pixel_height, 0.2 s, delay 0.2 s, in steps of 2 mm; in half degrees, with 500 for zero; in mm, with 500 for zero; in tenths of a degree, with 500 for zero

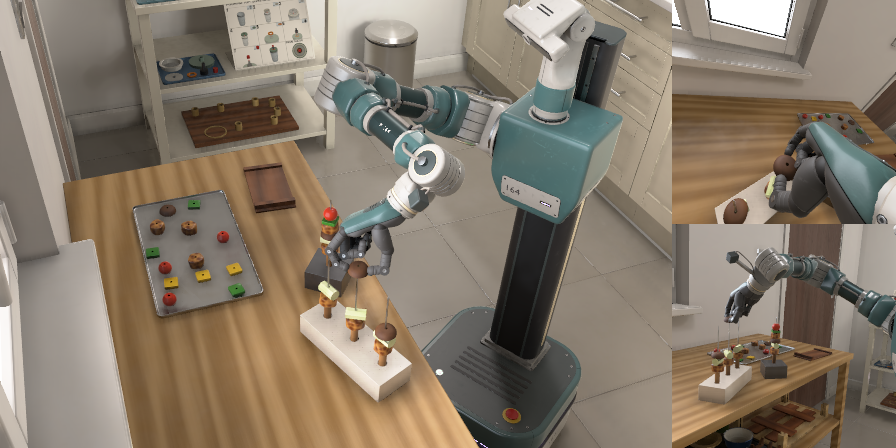R 52 850 911, -10 93 -36, -98 -2 20, 17, tips 17 24 107, 18 68 108, 6 45 66, -10 41 59, -21 40 54. Base. Camera 1820, 1 63 78, 100 -2 0

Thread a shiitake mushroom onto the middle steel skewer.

R355295460500500500497t500501499i500496499m500500500r500500501l500500500
